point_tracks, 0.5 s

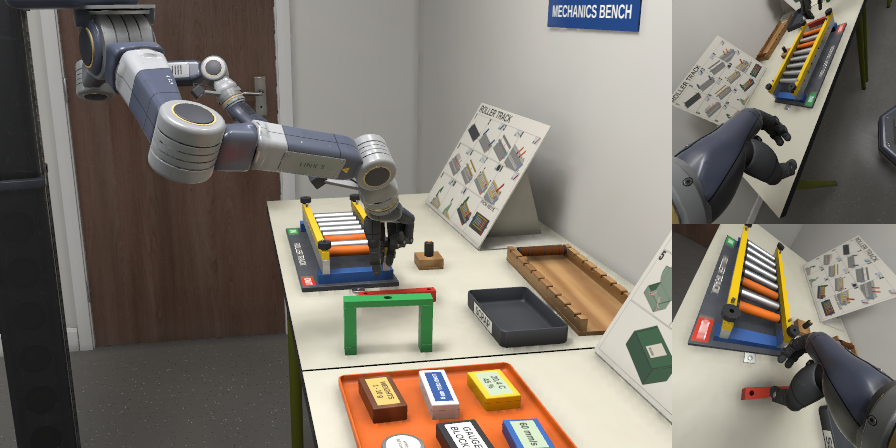R 81 69 1349, 1 96 28, 32 -27 91, 38, tips 15 20 124, 24 73 125, 6 73 125, -10 40 66, -22 40 59. L -213 -163 1872, 1 96 27, -85 -13 50, 30, tips 15 -25 124, 24 -69 125, 7 -69 125, -10 -40 66, -22 -39 59. Base. Camera 511, -2 -96 -28
0: (380.2, 196.8, 1.315)
1: (375.5, 266.9, 1.323)
2: (384.1, 256.7, 1.375)
3: (0.015, 0.020, 0.124)
4: (0.024, 0.073, 0.125)
5: (0.006, 0.073, 0.125)
6: (-0.010, 0.040, 0.066)
7: (-0.022, 0.040, 0.059)
10: (247.7, 109.1, 1.839)
11: (241.7, 156.6, 1.884)
12: (257.6, 158.4, 1.860)
13: (0.015, -0.025, 0.124)
14: (0.024, -0.069, 0.125)
15: (0.007, -0.069, 0.125)
16: (-0.010, -0.040, 0.066)
17: (-0.022, -0.039, 0.059)
base: (0.000, 0.000, 0.000)

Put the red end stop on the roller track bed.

0: (393.5, 206.6, 1.305)
1: (395.0, 277.4, 1.311)
2: (391.4, 266.4, 1.366)
7: (-0.021, 0.040, 0.059)
10: (247.6, 109.1, 1.840)
11: (241.6, 156.6, 1.885)
12: (257.6, 158.4, 1.860)
13: (0.015, -0.024, 0.124)
14: (0.023, -0.070, 0.125)
15: (0.006, -0.069, 0.126)
17: (-0.022, -0.040, 0.059)
